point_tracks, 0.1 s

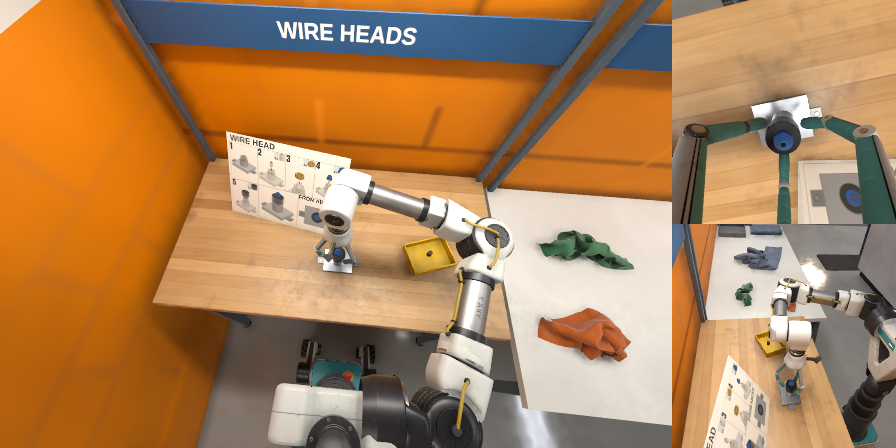R 7 99 887, 0 47 88, -67 -65 35, 52, tips 0 -33 199, 28 16 199, -28 16 199. Base. Head 5 62. Camera 904, 0 -47 -89
0: (337.2, 237.6, 0.781)
1: (344.6, 260.9, 0.875)
2: (329.7, 245.7, 0.900)
3: (0.000, -0.033, 0.199)
4: (0.028, 0.016, 0.199)
5: (-0.028, 0.016, 0.199)
base: (0.000, 0.000, 0.000)
head: (0.085, 1.083)

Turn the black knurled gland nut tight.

0: (337.4, 237.6, 0.781)
1: (343.8, 260.0, 0.876)
2: (330.7, 246.5, 0.898)
3: (0.000, -0.029, 0.199)
4: (0.024, 0.014, 0.199)
5: (-0.024, 0.014, 0.199)
